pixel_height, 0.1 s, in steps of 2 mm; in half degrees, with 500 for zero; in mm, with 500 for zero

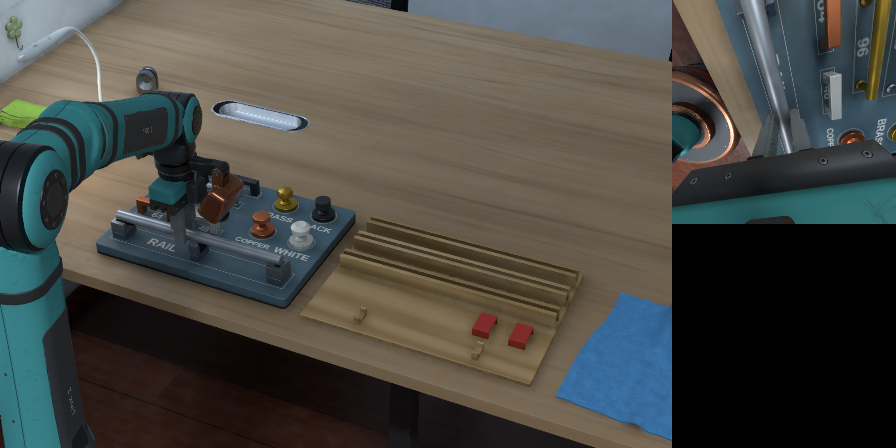R -277 1119 1552, 0 100 0, 43 0 90, 18. Camera 1935, -1 58 81, 100 2 0

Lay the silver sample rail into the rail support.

R185237401500500500482
